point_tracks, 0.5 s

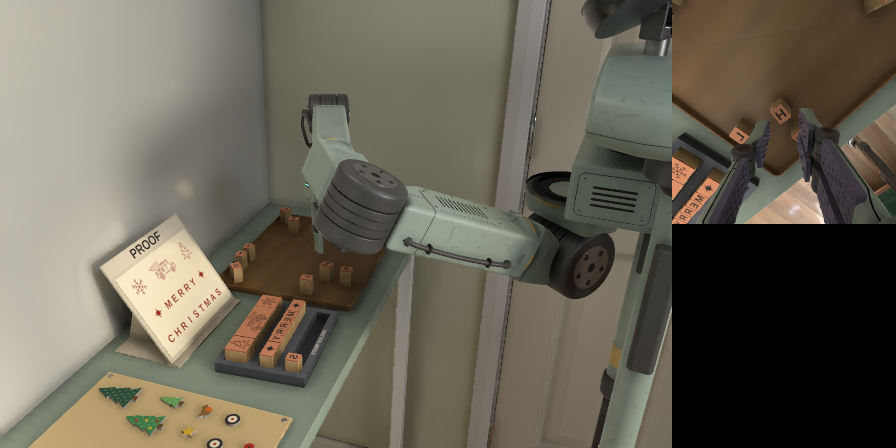R -13 32 1227, 0 91 41, 91 -17 37, 28. Base. Camera 633, 0 -91 -42
0: (327.9, 180.6, 1.178)
1: (316.5, 242.5, 1.218)
2: (339.9, 237.9, 1.236)
base: (0.000, 0.000, 0.000)

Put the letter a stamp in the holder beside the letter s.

0: (340.6, 156.3, 1.300)
1: (331.5, 214.3, 1.336)
2: (348.5, 208.0, 1.366)
